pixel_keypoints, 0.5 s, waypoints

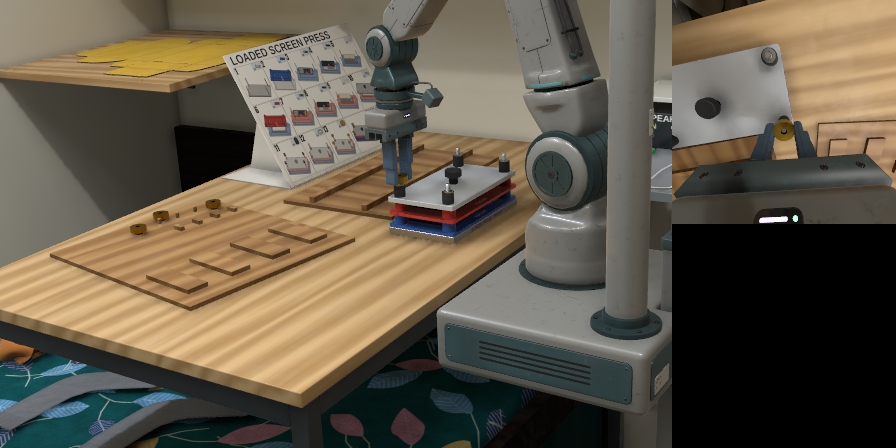R 108 -84 1796, 7 94 32, -67 29 -69, 27. Base. Camera 1461, -7 -94 -33

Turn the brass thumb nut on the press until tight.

R558322499571417503551432496 B500500500
